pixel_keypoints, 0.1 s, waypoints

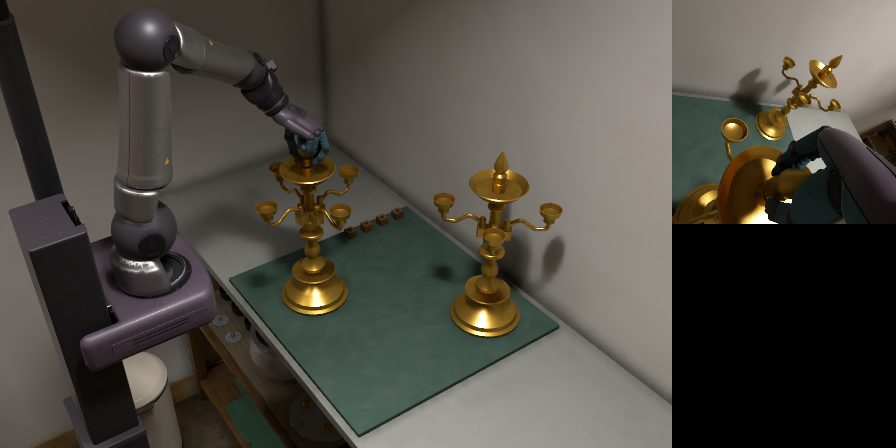R -61 -143 1654, 2 80 60, 99 6 -12, 20, tips 16 26 124, 24 61 125, 6 61 125, -10 43 56, -22 42 51. Base. Camera 1258, -3 -81 -59

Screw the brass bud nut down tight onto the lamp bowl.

R467326499467398502475404496t502514497i499493498m500495498r500500500l501500500 B500500500
